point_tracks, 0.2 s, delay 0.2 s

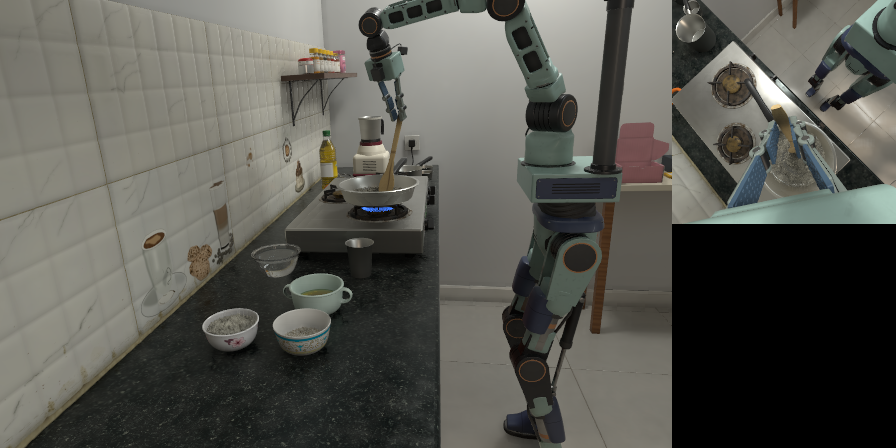R 192 -343 1457, 32 79 52, 75 12 -65, 20. Base. Camera 501, -6 -95 -29
0: (386.4, 75.9, 1.395)
1: (391.2, 112.9, 1.470)
2: (402.0, 112.5, 1.444)
base: (0.000, 0.000, 0.000)

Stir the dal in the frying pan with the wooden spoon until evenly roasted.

0: (384.6, 76.7, 1.394)
1: (391.1, 114.2, 1.461)
2: (396.3, 114.2, 1.448)
